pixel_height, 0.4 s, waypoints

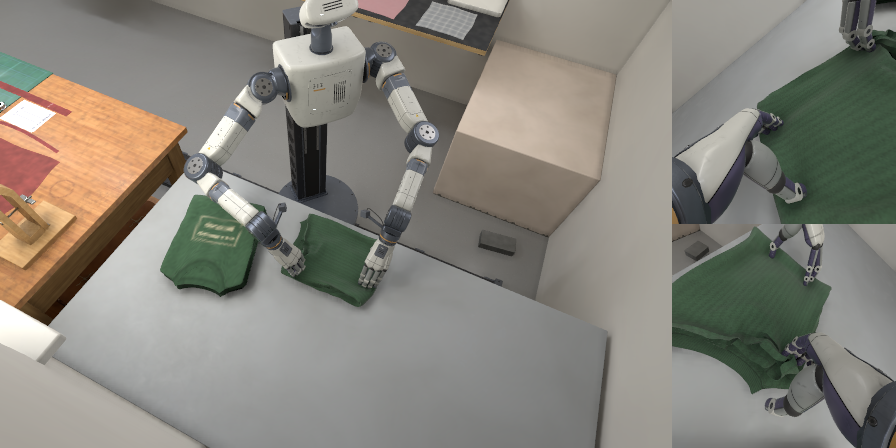R -117 1265 669, -16 97 18, 88 22 -41, 71, tips 15 4 124, 21 90 125, 4 90 126, -13 90 122, -28 91 108. L 161 1279 645, -9 100 3, 43 1 90, 96, tips 16 8 122, 21 -106 124, 4 -107 125, -13 -107 121, -28 -103 103. Base. Camera 1299, 3 84 54, 100 -4 0

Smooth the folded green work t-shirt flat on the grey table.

R282257032499500501499t500500500i500498500m500498500r500500499l500501500 L368268016501499499500t501500500i500501500m499501500r500500500l500498500 B500500500
